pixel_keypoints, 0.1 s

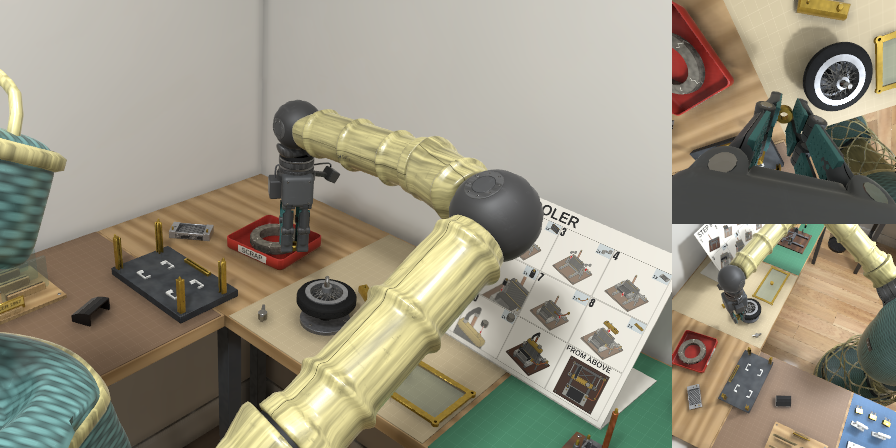R -80 29 1396, -6 88 47, 17 48 -86, 18. Camera 820, 6 -88 -47

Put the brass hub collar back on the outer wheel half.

R476439477473522472474531483
